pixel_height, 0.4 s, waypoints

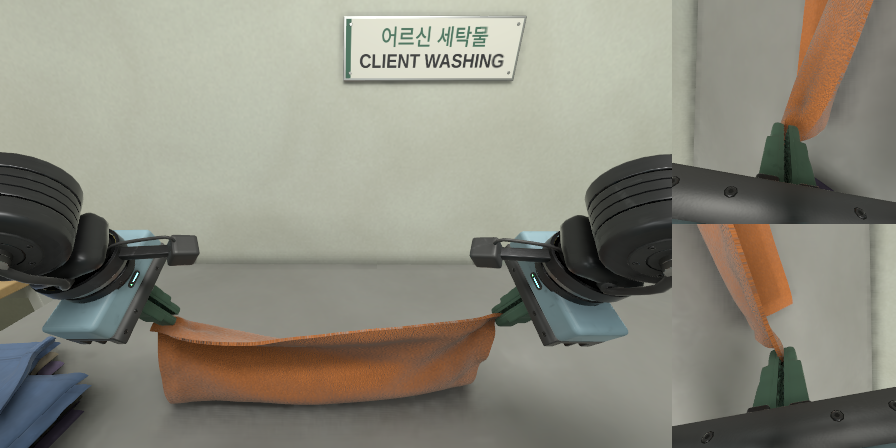R 232 235 282, 0 85 53, 0 -53 85, 3. L -233 235 283, 1 85 53, 0 53 -85, 3. Base. Head 0 20. Camera 420, 0 34 94, 100 0 0

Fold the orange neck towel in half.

R518368139480500500502 L151367140481500501497 E501501
